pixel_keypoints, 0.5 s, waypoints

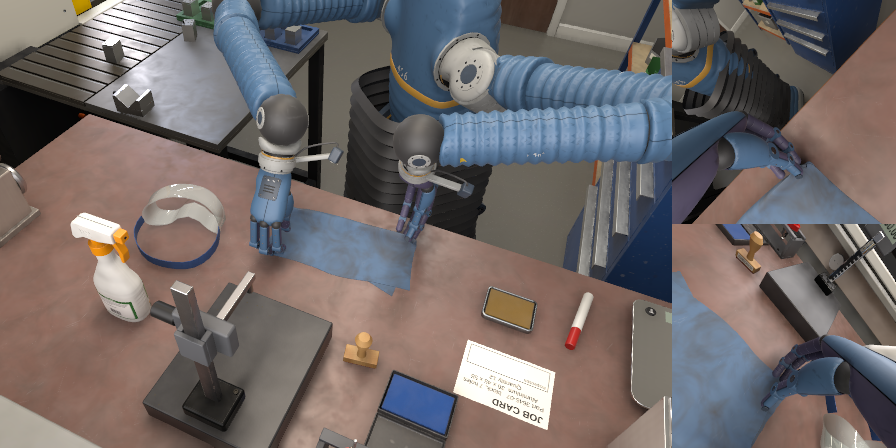R -103 22 989, 1 54 84, -30 80 -52, 30, tips 15 20 145, 23 65 142, 6 66 142, -11 65 138. L 150 16 1009, -19 86 47, -40 37 -84, 0, tips 15 -31 144, 22 -43 142, 7 -43 143, -10 -41 138. Camera 769, 4 -69 -73

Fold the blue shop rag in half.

R439471512452506512442541509t500498499i500500501m500500500r500500500 L590428500t501483499i498506497m499506497r500500500
